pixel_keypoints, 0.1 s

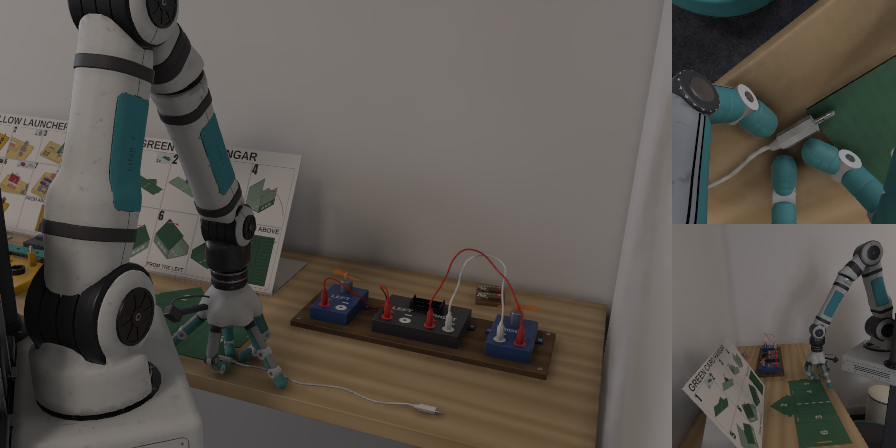R -177 238 1187, -2 94 33, 38 -30 88, 25, tips 0 -21 132, 113 -37 129, 12 17 132, -12 17 132, -112 -37 130. Base. Camera 617, 3 -94 -33

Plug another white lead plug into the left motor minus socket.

R394612500390716502401699498t500503500i500500500m498497500r502498500l498500498 B500500500
